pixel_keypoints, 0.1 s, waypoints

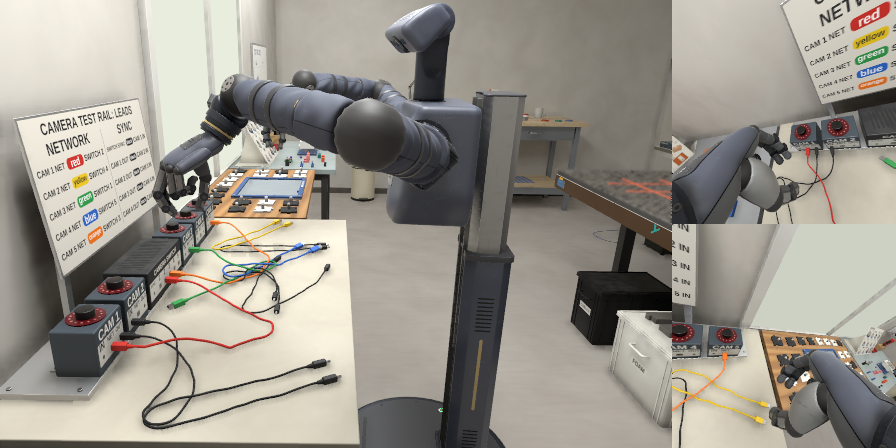R -196 -255 1567, -6 96 26, -76 -22 62, 34, tips 15 22 124, 23 71 125, 6 71 125, -10 40 66, -21 39 59. L -272 -33 888, -5 93 37, 87 -14 47, 33, tips 15 -23 125, 23 -71 126, 6 -71 125, -10 -40 66, -22 -39 59. Base. Camera 544, 1 -95 -31

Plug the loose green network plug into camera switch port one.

R439322500445381498432378502t500500500i500500500m500500500r500500500l499500499 L346374503363470501337475504t500498500i500502500m500501500r500500500l500500499 B500500500
